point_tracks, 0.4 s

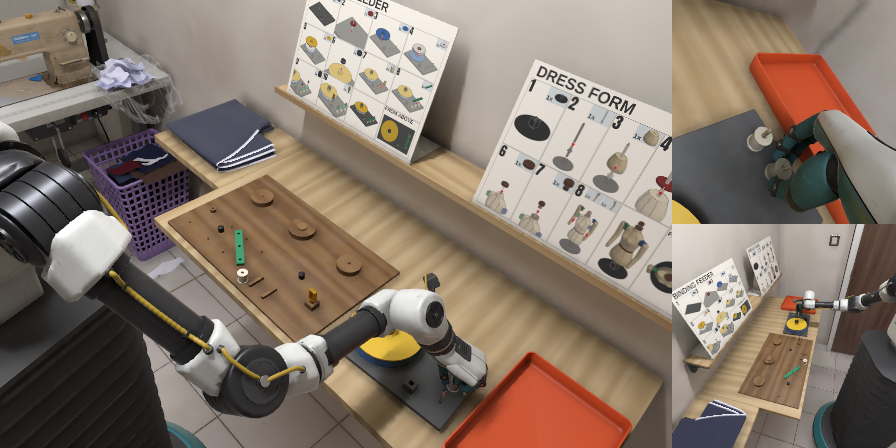R 229 301 1025, -7 73 68, 98 19 -11, 16, tips 15 30 124, 24 61 125, 7 62 125, -10 42 59, -22 40 54. Base. Camera 919, 8 -75 -66
0: (469.6, 343.4, 0.944)
1: (445.0, 377.7, 1.027)
2: (463.8, 381.9, 1.023)
3: (0.015, 0.030, 0.124)
4: (0.024, 0.061, 0.125)
5: (0.007, 0.062, 0.125)
6: (-0.010, 0.042, 0.059)
7: (-0.022, 0.040, 0.054)
base: (0.000, 0.000, 0.000)

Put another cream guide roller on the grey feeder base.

0: (469.6, 343.4, 0.943)
1: (441.7, 377.0, 1.027)
2: (467.4, 382.7, 1.021)
3: (0.015, 0.023, 0.125)
4: (0.024, 0.069, 0.126)
5: (0.007, 0.070, 0.125)
6: (-0.010, 0.041, 0.059)
7: (-0.021, 0.040, 0.054)
